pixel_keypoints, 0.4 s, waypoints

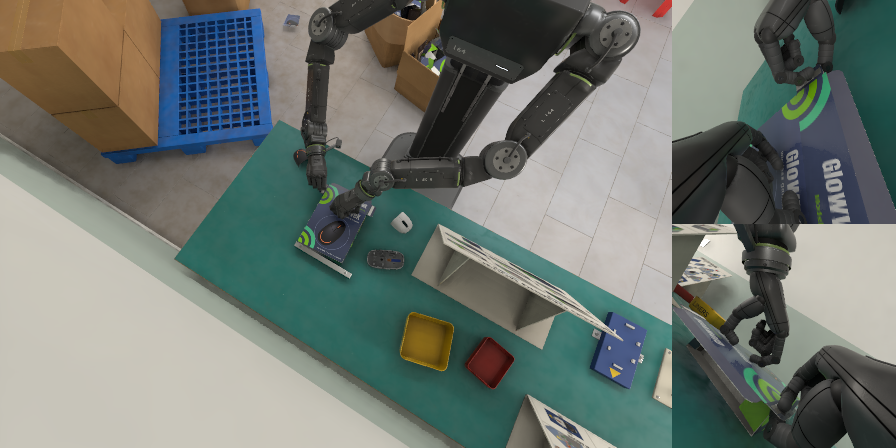R -41 -102 1035, 6 87 48, 6 48 -88, 0, tips 17 29 91, 19 33 81, 6 38 53, -9 36 47, -18 35 43. L 30 -31 1009, 1 61 79, 100 -5 2, 14, tips 14 -21 90, 14 -59 91, 6 -37 62, -8 -34 55, -18 -33 50. Base. Camera 1776, -1 -30 -95

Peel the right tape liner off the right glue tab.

R482400496485451500485456492t501520486i500498503m500500500r500499500l500500500 L509447510516485509502486509t501501501i499495503m500500500r500500500l500500499 B500500500
